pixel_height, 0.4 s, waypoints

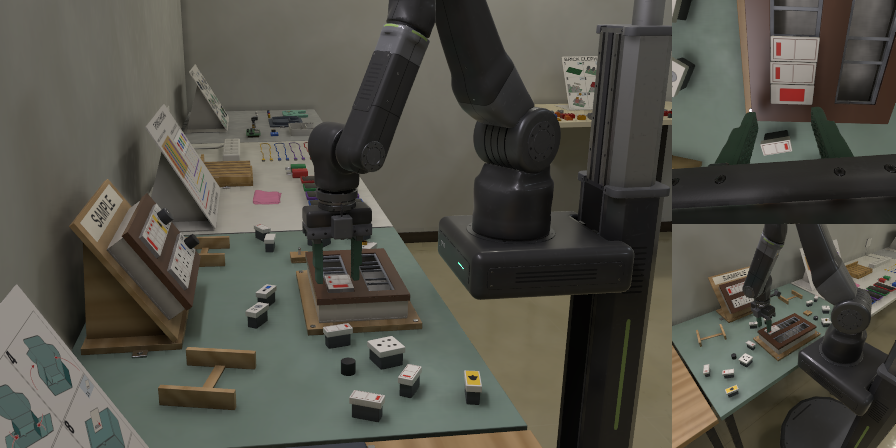R 0 448 1190, 0 100 0, 97 0 23, 53. Base. Camera 544, 0 29 96, 100 1 0

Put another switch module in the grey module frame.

R336304070500488500500 B500500500
